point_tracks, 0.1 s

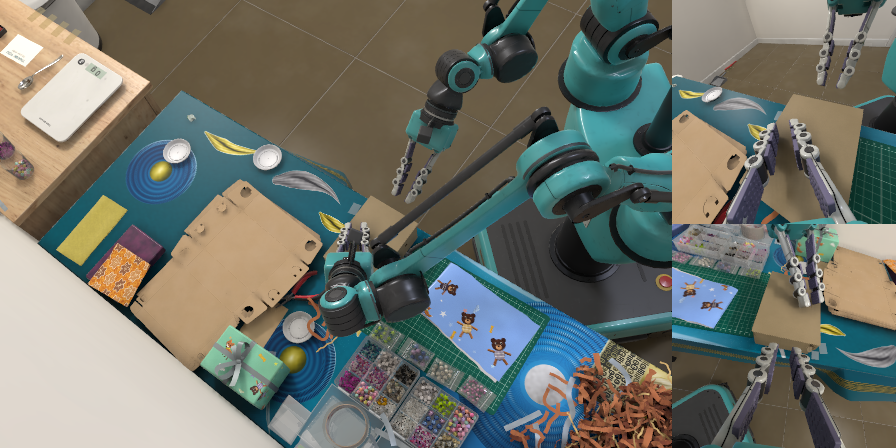R 141 -69 1305, -32 83 45, -79 -50 36, 20. L 39 16 1282, 11 -50 86, 99 -2 -14, 18. Camera 1241, -14 -42 -90
0: (427.7, 135.9, 1.251)
1: (412.8, 193.7, 1.297)
2: (396.6, 184.3, 1.312)
10: (348.8, 264.6, 1.180)
11: (364.1, 230.8, 1.280)
12: (345.0, 231.1, 1.285)

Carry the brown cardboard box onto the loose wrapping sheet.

0: (427.7, 136.0, 1.251)
1: (412.8, 193.8, 1.297)
2: (396.6, 184.3, 1.312)
10: (347.2, 262.9, 1.170)
11: (363.5, 229.9, 1.271)
12: (344.2, 229.9, 1.276)
